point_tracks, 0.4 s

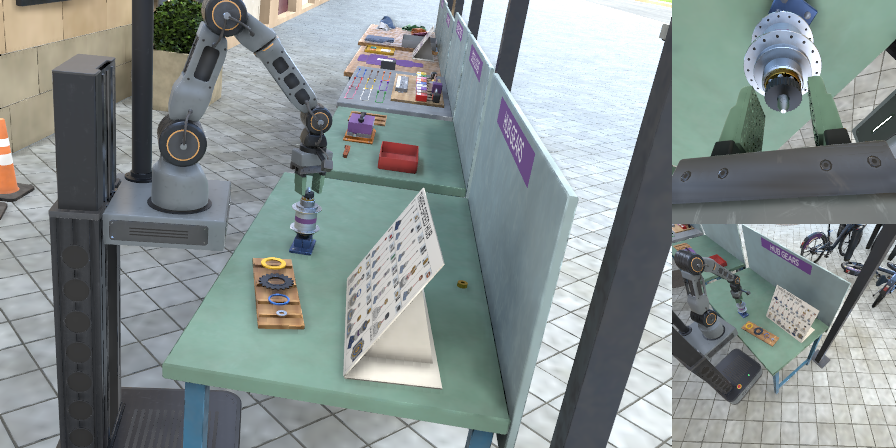R -72 -94 1805, -12 92 37, -82 12 -56, 41. Base. Camera 1617, 11 -92 -37
0: (312.4, 143.0, 1.761)
1: (317.4, 186.1, 1.822)
2: (297.7, 188.1, 1.788)
base: (0.000, 0.000, 0.000)

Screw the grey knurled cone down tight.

0: (312.4, 146.0, 1.763)
1: (317.4, 188.8, 1.825)
2: (297.8, 191.0, 1.791)
